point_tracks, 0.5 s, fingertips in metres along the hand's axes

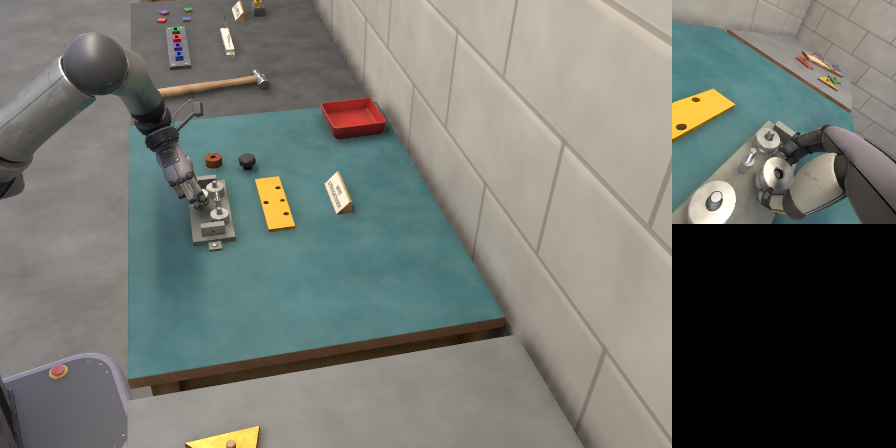R -267 -55 1367, 33 69 64, 26 58 -77, 28, tips 13 18 104, 20 59 105, 5 60 105, -9 36 47. Base. Camera 830, 1 -80 -60
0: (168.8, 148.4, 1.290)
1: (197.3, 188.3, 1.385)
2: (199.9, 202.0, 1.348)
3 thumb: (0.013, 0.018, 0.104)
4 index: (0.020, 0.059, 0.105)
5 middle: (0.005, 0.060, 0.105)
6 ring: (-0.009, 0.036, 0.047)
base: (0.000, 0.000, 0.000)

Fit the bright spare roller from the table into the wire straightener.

0: (169.6, 155.3, 1.299)
1: (198.3, 196.5, 1.388)
2: (200.1, 206.0, 1.363)
3 thumb: (0.015, 0.038, 0.099)
4 index: (0.019, 0.049, 0.103)
5 middle: (0.005, 0.050, 0.102)
6 ring: (-0.009, 0.035, 0.047)
